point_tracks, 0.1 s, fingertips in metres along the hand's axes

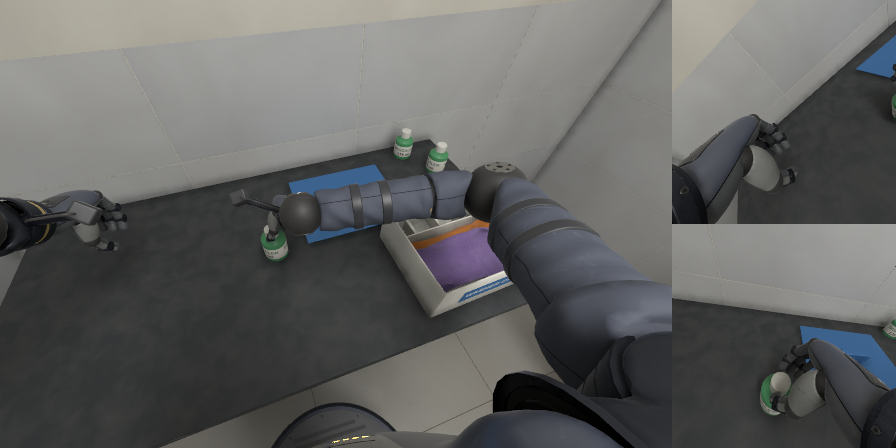R -154 12 654, -42 58 70, 0 -77 64, 39, tips 15 22 124, 21 75 125, 4 76 125, -13 74 122, -28 76 110. L -400 20 497, -3 53 85, 20 83 -52, 28, tips 15 -25 124, 21 -68 125, 4 -68 126, -12 -69 122, -28 -71 109. Base. Head -15 50. Camera 606, 0 -64 -77
0: (285.4, 195.4, 0.571)
1: (268.6, 238.0, 0.636)
2: (272.3, 218.8, 0.673)
3 thumb: (0.015, 0.022, 0.124)
4 index: (0.021, 0.075, 0.125)
5 middle: (0.004, 0.076, 0.125)
6 ring: (-0.013, 0.074, 0.122)
7 little: (-0.028, 0.076, 0.110)
10: (60.2, 192.2, 0.396)
11: (111.7, 245.4, 0.485)
12: (117.3, 222.7, 0.510)
13 thumb: (0.015, -0.025, 0.124)
14 index: (0.021, -0.068, 0.125)
15 middle: (0.004, -0.068, 0.126)
16 ring: (-0.012, -0.069, 0.122)
17 little: (-0.028, -0.071, 0.109)
base: (0.000, 0.000, 0.000)
head: (-0.264, 0.873)

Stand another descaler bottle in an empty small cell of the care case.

0: (285.4, 195.4, 0.571)
1: (268.8, 236.9, 0.638)
2: (272.1, 219.9, 0.671)
3 thumb: (0.015, 0.024, 0.124)
4 index: (0.021, 0.070, 0.125)
5 middle: (0.004, 0.073, 0.125)
6 ring: (-0.013, 0.069, 0.122)
7 little: (-0.027, 0.072, 0.110)
10: (60.2, 192.2, 0.396)
11: (111.6, 245.5, 0.485)
12: (117.4, 222.7, 0.510)
13 thumb: (0.015, -0.024, 0.125)
17 little: (-0.028, -0.071, 0.110)
